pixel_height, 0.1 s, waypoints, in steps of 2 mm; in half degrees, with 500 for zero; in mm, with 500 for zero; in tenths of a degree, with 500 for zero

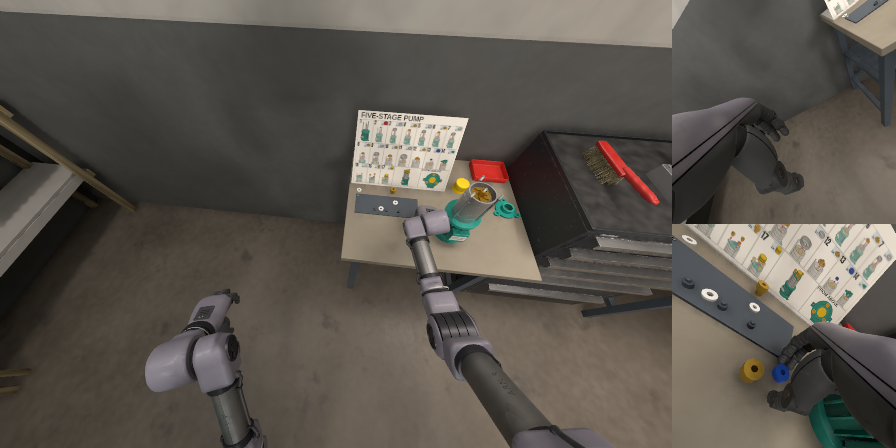R 331 794 443, 7 100 -1, 25 0 97, 41, tips 15 19 124, 23 75 125, 5 75 125, -11 40 66, -27 38 60. L -286 659 82, -5 100 -2, 12 -1 -99, 59, tips 15 -10 125, 24 -84 126, 5 -84 125, -14 -85 122, -36 -84 109. Base. Camera 1574, 0 87 49, 100 0 0

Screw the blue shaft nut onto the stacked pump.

R416225388501499502499t500500500i500500500m500500500r500500499l500500500 L231314457501500501501t500500500i500500500m500500500r500500500l500500500 B500500500
